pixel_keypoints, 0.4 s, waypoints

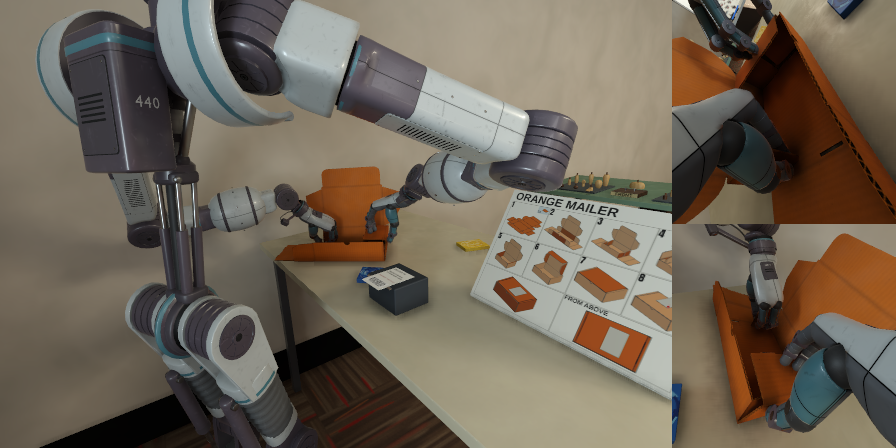R 158 31 1188, -6 89 45, -65 -37 66, 65, tips 22 19 153, 30 103 155, 6 106 154. L -41 81 1317, 10 78 62, -100 7 6, 0, tips 20 -46 152, 26 -63 152, 6 -63 154. Base. Camera 481, -9 -95 -29

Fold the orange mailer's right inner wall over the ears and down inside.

R549462521553515523536505511t499500500i499496500m500495501 L485500506484537505492536505t505472489i503515493m501510495 B500500500
